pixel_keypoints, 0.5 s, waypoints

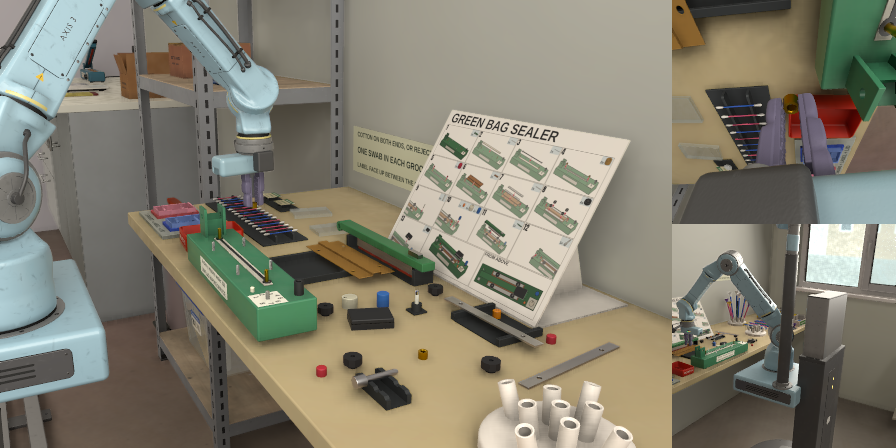R -149 -47 1251, 0 96 28, -81 17 -56, 11. Base. Camera 417, 0 -96 -28

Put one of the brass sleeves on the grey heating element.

R383374446391474445381477449 B500500500
